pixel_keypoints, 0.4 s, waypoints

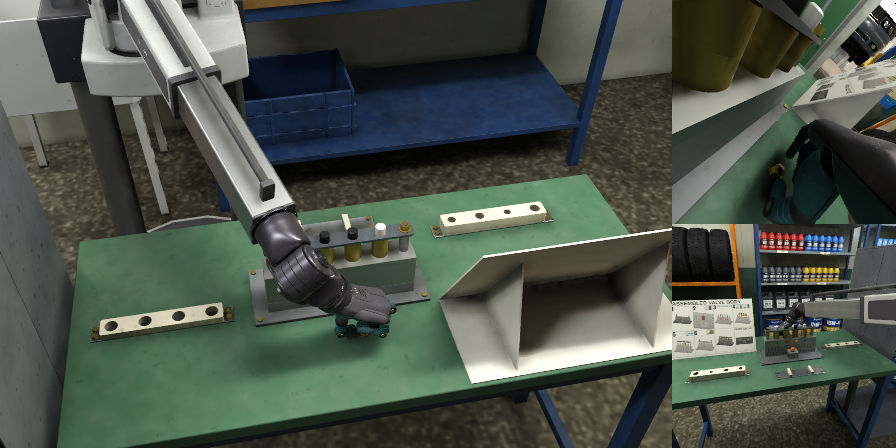R 52 191 1275, 1 74 67, 95 -22 22, 15, tips 17 24 104, 18 71 105, 7 36 87, -9 32 78, -18 33 70. Base. Camera 1014, -1 -74 -68

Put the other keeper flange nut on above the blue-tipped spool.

R529590502519661502535654501t500504500i500496500m500499500r500500499l500500501
